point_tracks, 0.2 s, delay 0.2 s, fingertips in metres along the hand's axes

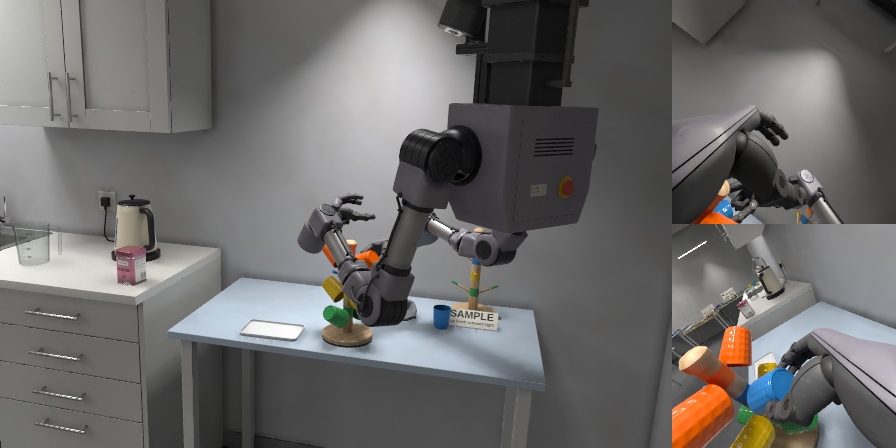R 100 127 1919, -59 62 -51, -68 -5 73, 43, tips 16 16 124, 23 74 125, 5 74 125, -12 43 56, -28 40 51. L 81 -46 1723, 90 -3 44, 38 57 -73, 71, tips 15 -4 125, 24 -90 126, 5 -89 126, -11 -40 66, -27 -38 59. Base. Camera 1568, 3 -98 -22
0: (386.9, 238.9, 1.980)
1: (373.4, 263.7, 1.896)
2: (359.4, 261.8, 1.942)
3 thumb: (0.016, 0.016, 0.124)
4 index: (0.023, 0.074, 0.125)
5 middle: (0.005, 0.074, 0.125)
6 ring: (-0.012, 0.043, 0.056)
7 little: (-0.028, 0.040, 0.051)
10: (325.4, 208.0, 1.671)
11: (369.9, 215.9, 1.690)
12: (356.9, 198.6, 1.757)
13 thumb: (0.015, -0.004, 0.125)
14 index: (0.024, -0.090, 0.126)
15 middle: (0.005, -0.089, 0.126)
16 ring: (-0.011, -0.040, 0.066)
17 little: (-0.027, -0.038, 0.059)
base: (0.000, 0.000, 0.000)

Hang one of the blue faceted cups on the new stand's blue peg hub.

0: (386.9, 239.0, 1.981)
1: (373.6, 263.7, 1.896)
2: (359.3, 261.8, 1.943)
3 thumb: (0.016, 0.015, 0.124)
4 index: (0.023, 0.075, 0.125)
5 middle: (0.005, 0.075, 0.125)
6 ring: (-0.012, 0.042, 0.056)
7 little: (-0.027, 0.040, 0.051)
10: (325.4, 208.0, 1.671)
11: (369.9, 215.9, 1.690)
12: (356.8, 198.6, 1.757)
13 thumb: (0.015, -0.003, 0.125)
14 index: (0.025, -0.090, 0.126)
15 middle: (0.005, -0.090, 0.126)
17 little: (-0.027, -0.038, 0.060)
